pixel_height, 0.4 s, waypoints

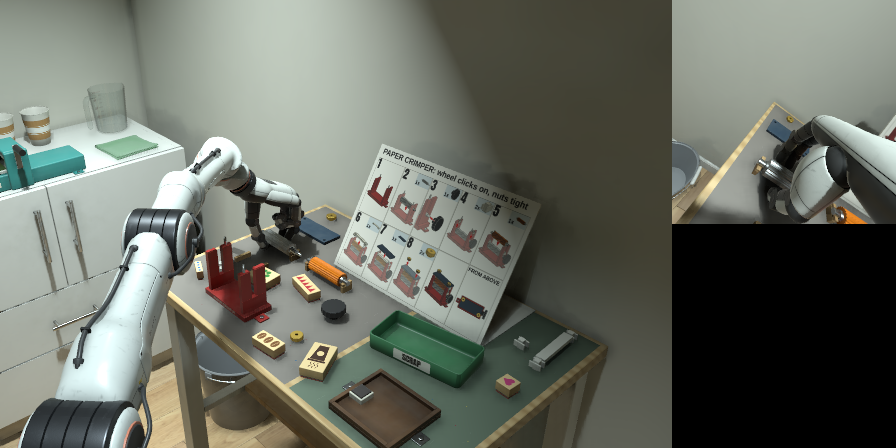R -153 801 1438, 5 100 5, 75 -7 66, 44, tips 22 34 177, 33 99 178, 9 99 178, -14 57 94, -30 55 84. Base. Camera 831, 0 47 88, 100 0 0

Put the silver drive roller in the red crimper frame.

R273236029500500500492t500505500i501496500m500495500r500500500l500500499 B500500500
